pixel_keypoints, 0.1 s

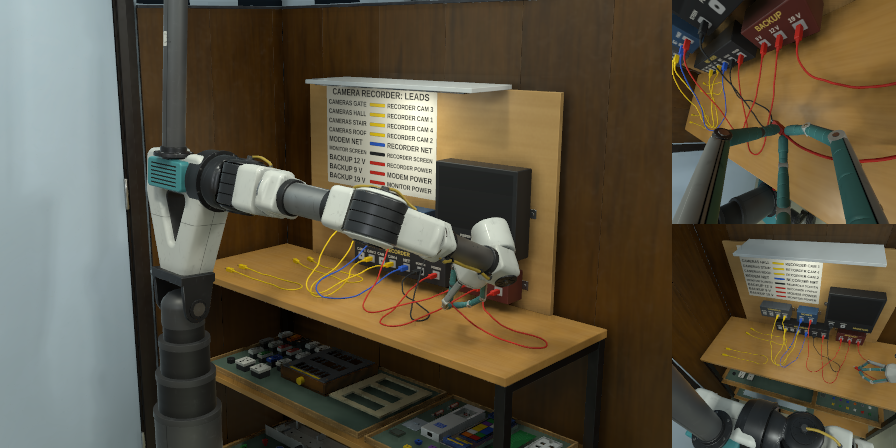R 277 190 2013, -18 54 82, 20 84 -51, 7, tips 0 -14 199, 8 3 199, -7 3 199. Base. Camera 717, -1 -97 -23

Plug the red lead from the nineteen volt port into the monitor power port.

R620553503612584504613596505t500501500i492500498m508498497 B500500500
